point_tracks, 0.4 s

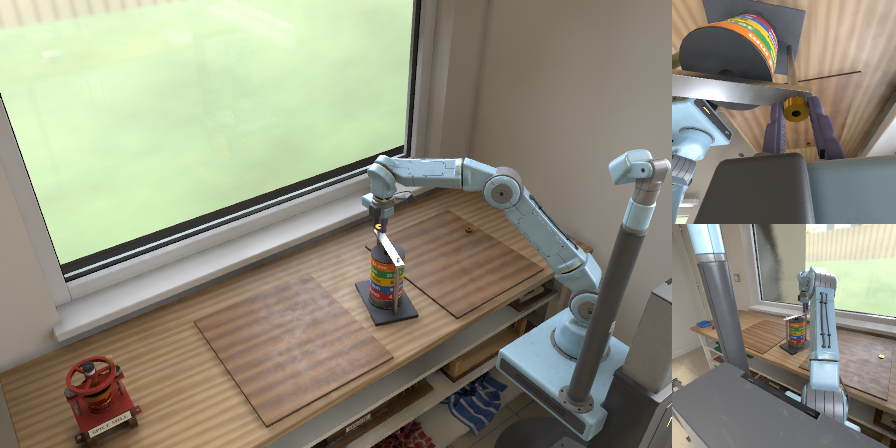R 140 13 1765, 1 83 56, -61 -44 66, 24. Base. Camera 1241, -1 -83 -56
0: (382.8, 193.4, 1.698)
1: (386.0, 230.5, 1.750)
2: (376.5, 224.1, 1.779)
base: (0.000, 0.000, 0.000)

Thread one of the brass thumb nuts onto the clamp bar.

0: (379.9, 193.9, 1.696)
1: (378.7, 229.6, 1.754)
2: (378.4, 225.9, 1.771)
